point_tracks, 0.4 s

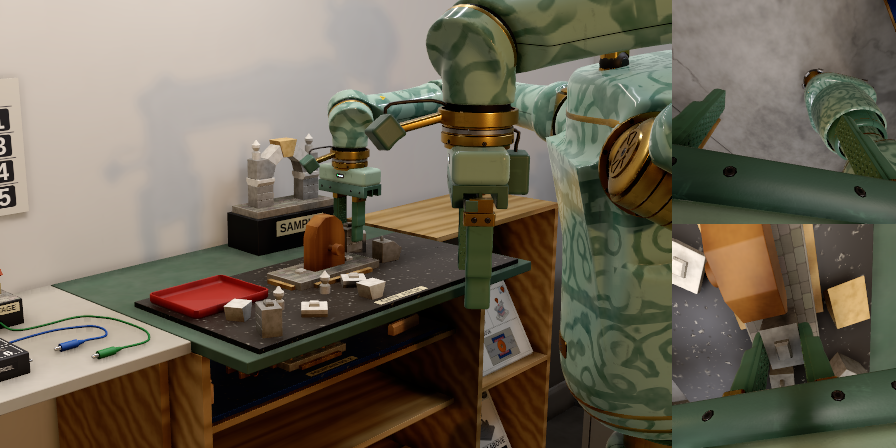R 23 16 1657, -1 97 23, -72 -16 68, 29. L 125 46 842, 0 97 23, 8 -23 97, 110. Base. Camera 468, 0 -97 -23
0: (348.7, 165.6, 1.630)
1: (358.1, 234.1, 1.640)
2: (338.1, 229.4, 1.674)
10: (476.1, 142.5, 0.814)
11: (467.7, 254.7, 0.905)
12: (476.7, 295.3, 0.779)
base: (0.000, 0.000, 0.000)

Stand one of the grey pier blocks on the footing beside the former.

0: (348.2, 169.8, 1.626)
1: (355.8, 238.0, 1.640)
2: (339.4, 234.0, 1.667)
10: (476.1, 142.7, 0.814)
11: (467.6, 254.9, 0.905)
12: (476.6, 295.6, 0.778)
